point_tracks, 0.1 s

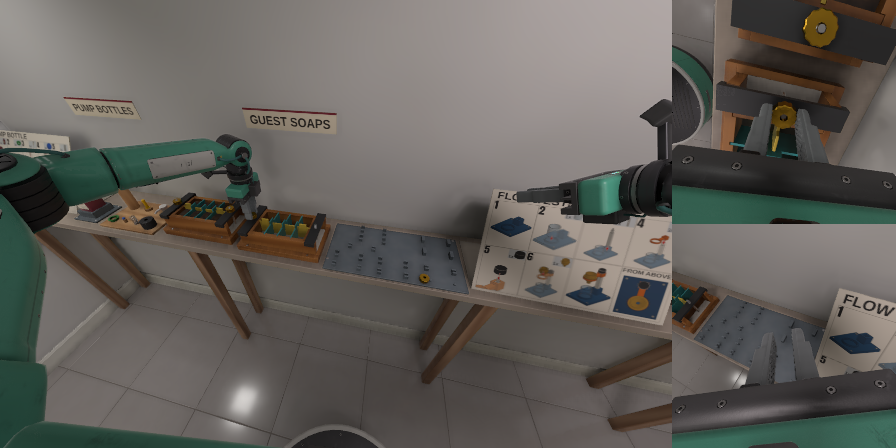R 359 -53 413, -29 -7 96, 94 -22 27, 18. L -275 -37 728, -2 76 65, 17 -64 75, 25. Base. Camera 1351, 0 -76 -65
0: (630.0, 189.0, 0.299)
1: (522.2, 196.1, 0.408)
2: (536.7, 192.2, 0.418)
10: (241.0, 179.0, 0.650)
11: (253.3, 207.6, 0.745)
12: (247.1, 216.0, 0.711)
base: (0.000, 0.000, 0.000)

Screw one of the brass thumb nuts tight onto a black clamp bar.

10: (241.0, 179.7, 0.651)
11: (251.6, 210.4, 0.736)
12: (248.8, 214.1, 0.722)
